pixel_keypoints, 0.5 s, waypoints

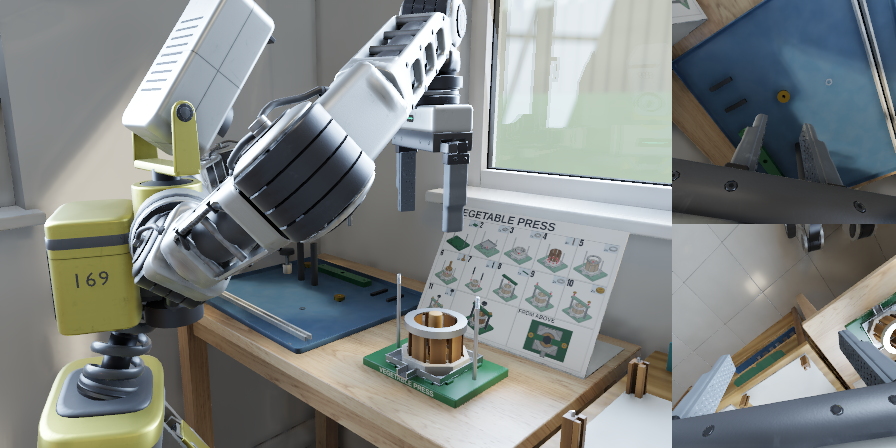R 107 -16 652, 2 97 22, -29 -21 93, 110. L 12 -8 1412, 1 98 21, -100 1 2, 36. Base. Camera 535, -2 -97 -22

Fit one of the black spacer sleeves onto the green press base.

R592322500 L475441611467504609486503612 B500500500
